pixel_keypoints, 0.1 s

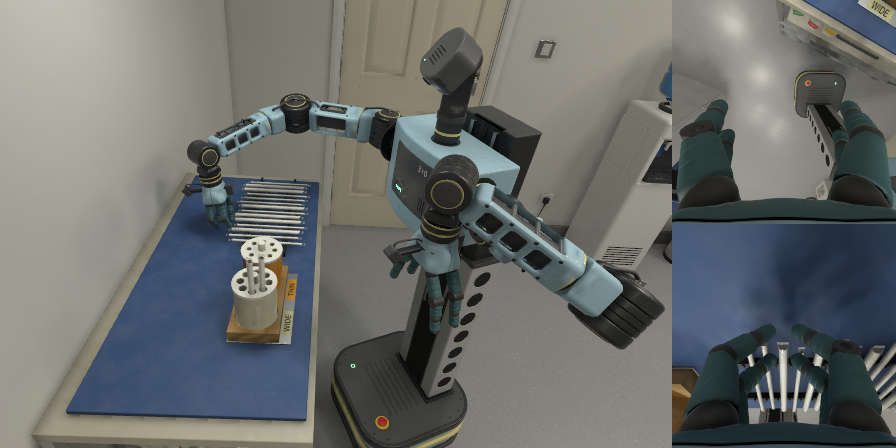R -334 -6 1233, 9 81 58, -1 -58 81, 15, tips 19 -16 131, 19 15 131, -19 16 131, -19 -16 131. L 149 122 714, -7 81 58, -39 -56 73, 112, tips 19 66 131, 19 -66 131, -19 -66 131, -19 66 131. Base. Camera 795, 7 -81 -58

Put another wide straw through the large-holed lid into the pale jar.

R377445501388500504389492498t500500500i500500500m500500500r500499500 L599522500 B500500500
